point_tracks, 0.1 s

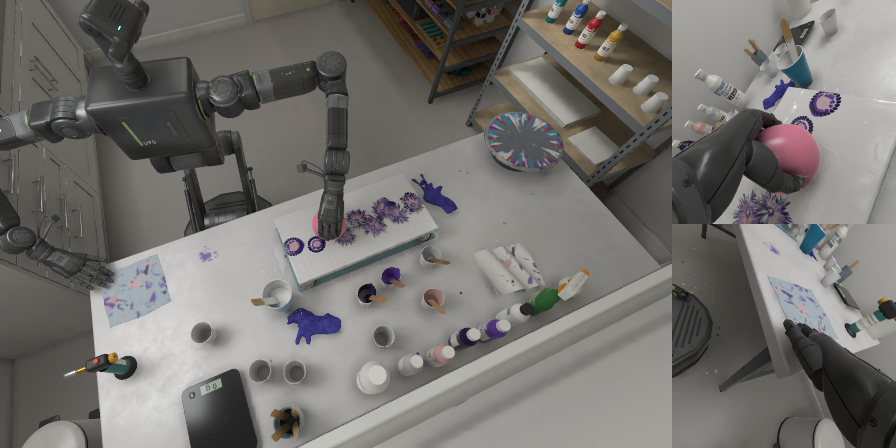R -851 162 1170, 3 49 87, 94 28 -19, 29, tips 56 104 74, 26 143 97, 4 154 101, -17 145 98, -40 123 85. L -31 1 1093, 0 47 88, 17 -87 46, 72, tips 16 -1 124, 21 -88 126, 4 -89 125, -12 -86 122, -28 -85 109. Base. Camera 1097, 0 -46 -89
0: (65.5, 255.6, 1.065)
1: (84.9, 267.3, 1.174)
2: (96.2, 271.7, 1.165)
3: (0.056, 0.104, 0.074)
4: (0.026, 0.143, 0.097)
5: (0.004, 0.154, 0.101)
6: (-0.017, 0.145, 0.098)
7: (-0.040, 0.123, 0.085)
10: (324.4, 204.3, 0.987)
11: (328.2, 211.2, 1.115)
12: (322.9, 235.9, 1.072)
13: (0.016, -0.001, 0.124)
14: (0.021, -0.088, 0.126)
15: (0.004, -0.089, 0.125)
16: (-0.012, -0.086, 0.122)
17: (-0.028, -0.085, 0.109)
base: (0.000, 0.000, 0.000)

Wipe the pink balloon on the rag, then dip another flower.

0: (66.6, 255.7, 1.069)
1: (86.7, 267.4, 1.177)
2: (94.8, 270.5, 1.172)
5: (0.006, 0.143, 0.112)
10: (324.1, 201.6, 0.973)
11: (327.5, 210.9, 1.097)
12: (323.0, 231.7, 1.062)
13: (0.016, -0.008, 0.125)
14: (0.021, -0.085, 0.126)
15: (0.004, -0.088, 0.125)
16: (-0.013, -0.084, 0.122)
